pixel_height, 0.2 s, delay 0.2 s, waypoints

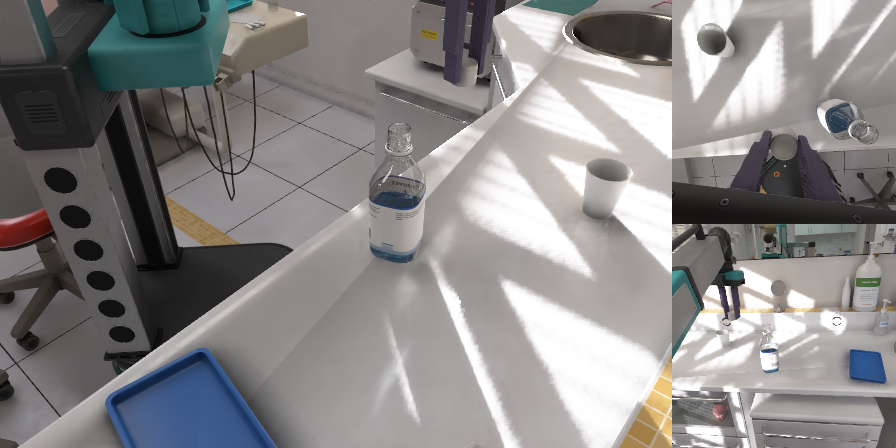R 171 342 786, 0 100 1, -81 1 -58, 36. Camera 596, -2 62 79, 100 4 0

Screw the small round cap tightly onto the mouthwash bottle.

R402066289500514501464
